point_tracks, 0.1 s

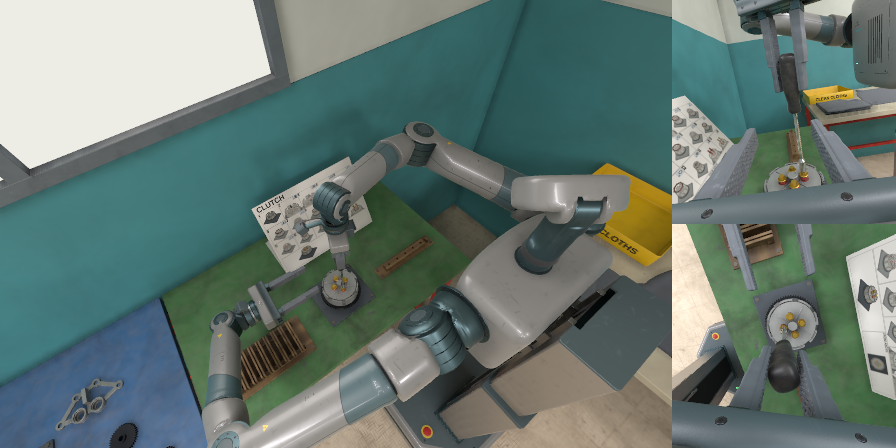R 11 103 906, 8 60 80, -17 -78 60, 33. L -83 168 928, 84 -45 30, 54 65 -54, 70. Base. Camera 1065, -8 -60 -80
0: (335.6, 234.8, 0.811)
1: (340.3, 266.0, 0.890)
2: (337.1, 250.7, 0.922)
10: (271.0, 300.1, 0.892)
11: (314.8, 290.8, 0.904)
12: (300.1, 268.2, 0.953)
base: (0.000, 0.000, 0.000)

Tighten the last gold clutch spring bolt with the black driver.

0: (335.9, 235.3, 0.812)
1: (339.5, 261.5, 0.901)
2: (338.3, 255.7, 0.913)
